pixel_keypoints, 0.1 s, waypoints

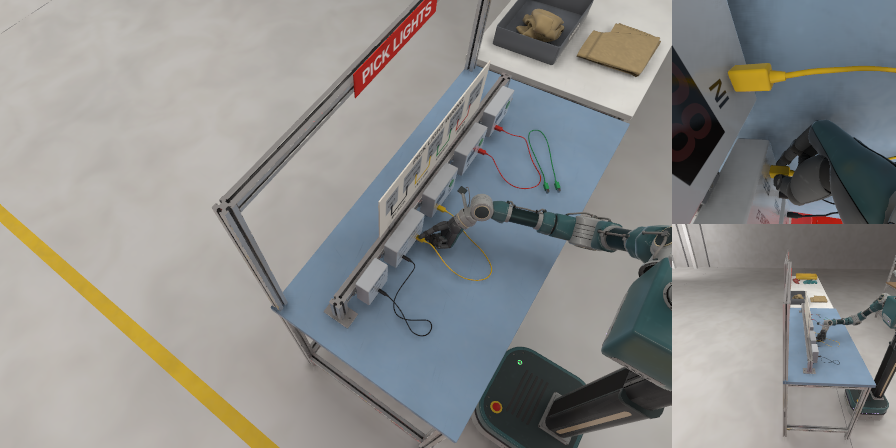R 295 47 1502, -96 26 5, 20 58 79, 0, tips 12 36 124, 16 57 127, 7 45 62, -10 43 56, -22 42 51. Base. Camera 2252, -9 -50 -86

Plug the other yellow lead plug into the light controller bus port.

R619506500584516497585523502t499500499i500501500m500500500r500500500l501499501 B500500500
